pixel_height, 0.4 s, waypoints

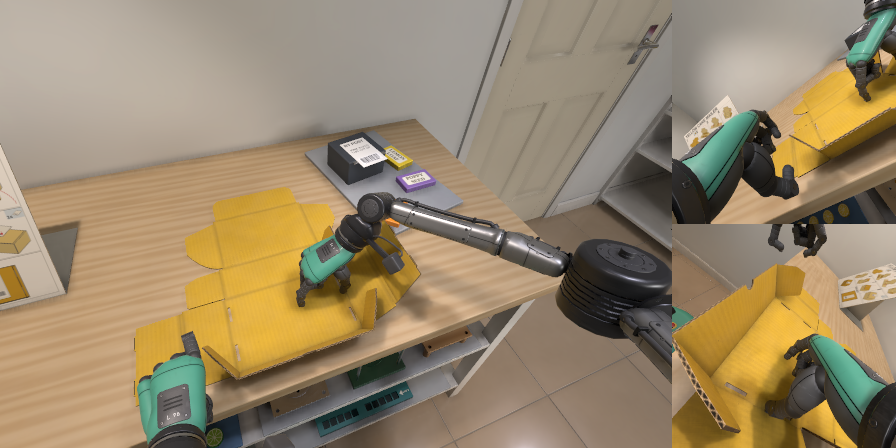R -8 598 380, 0 100 0, -93 0 -37, 49, tips 15 3 124, 15 91 125, 7 44 74, -9 40 66, -21 39 59. L -181 527 193, -17 88 43, 32 47 -82, 29, tips 16 -17 107, 16 -77 107, 6 -44 75, -10 -40 66, -22 -40 59. Base. Camera 614, 2 72 70, 100 -3 0

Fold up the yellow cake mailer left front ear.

R322298003501500495502t500500501i500504500m500500500r500500499l500499499 L201375055501498500499t500500500i500500500m499500500r500500500l500500500 B500500500
